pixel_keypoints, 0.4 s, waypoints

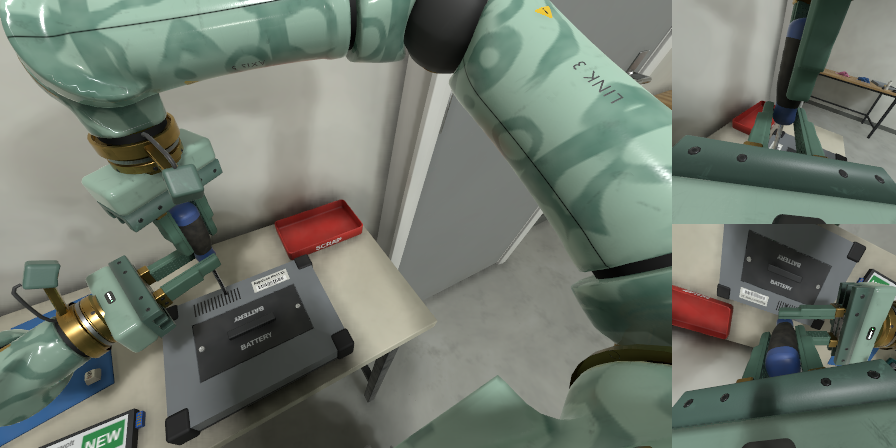R -183 15 355, -1 68 74, -51 63 -58, 29. L -187 46 384, 69 -52 50, 73 50 -47, 26. Base. Camera 504, 0 -68 -73

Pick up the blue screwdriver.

R314396503365506477353521525 L274634499380569484356526513 B500500500
